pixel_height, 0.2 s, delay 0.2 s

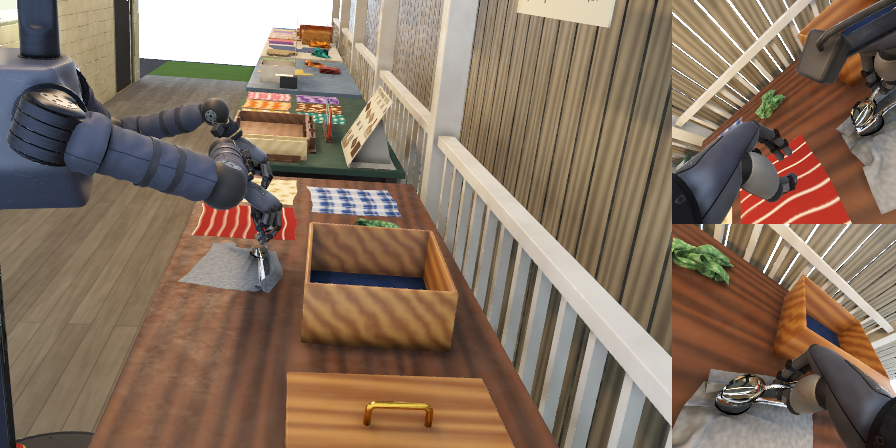R -127 600 1590, 0 100 0, 98 0 -22, 0, tips 15 43 123, 24 52 125, 6 50 124, -10 43 56, -22 42 51. L -184 546 1798, 0 100 0, -100 0 -4, 25, tips 15 -27 124, 24 -67 125, 6 -67 125, -10 -40 66, -22 -39 60. Base. Camera 686, 3 33 94, 100 -8 0

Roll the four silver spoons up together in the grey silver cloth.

R264238075500500500501t501508497i499496498m500496498r500500500l501500500 L251186140500500500499t500500500i500500500m500500500r500500500l500500500 B500500500
